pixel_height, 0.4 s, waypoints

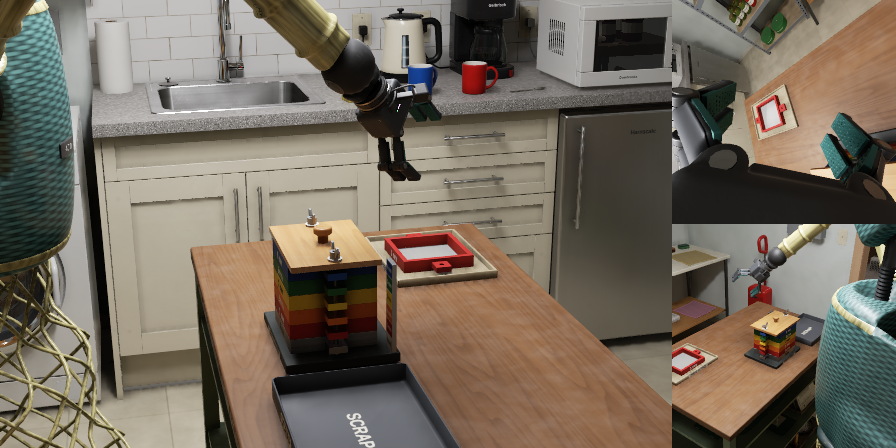R 136 442 1722, 53 70 48, -34 69 -64, 112. Base. Camera 771, 0 32 95, 100 2 0

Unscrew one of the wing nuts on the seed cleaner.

R422164304497526496501 B501500500
